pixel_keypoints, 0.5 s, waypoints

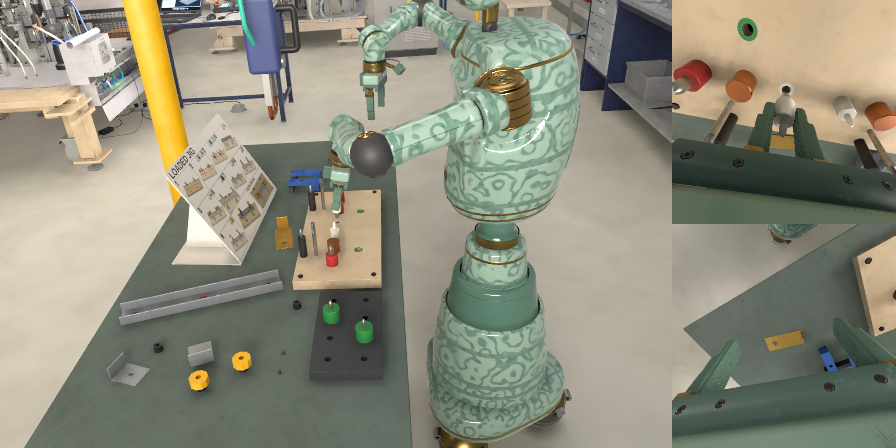R 126 -358 1810, 7 86 51, -32 50 -81, 110. L 1 -57 1579, -12 85 52, -6 51 -86, 23. Base. Camera 1693, -8 -86 -50

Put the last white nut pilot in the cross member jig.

R538271500 L505412501500473508500468495 B500500500
